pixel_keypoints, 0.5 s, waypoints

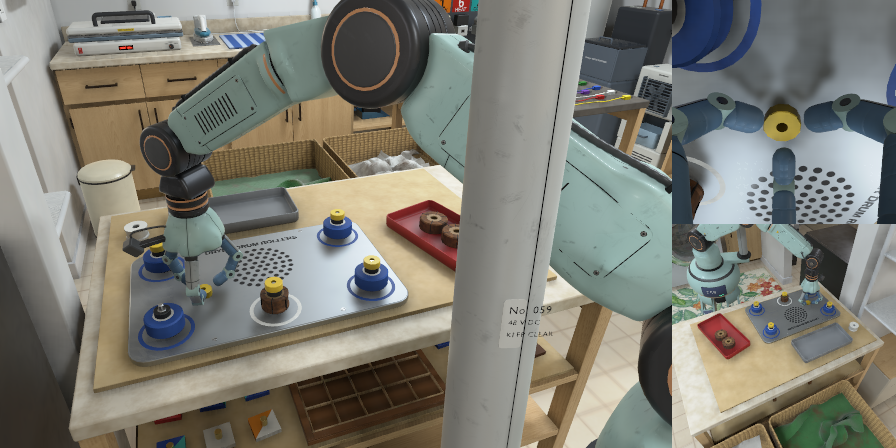R -217 107 797, 1 87 50, -8 -50 86, 33, tips 0 -24 132, 21 12 133, -22 12 133. Base. Camera 524, 0 -86 -50

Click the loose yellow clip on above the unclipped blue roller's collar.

R358510507367611520371594494t500502500i497498500m509495500
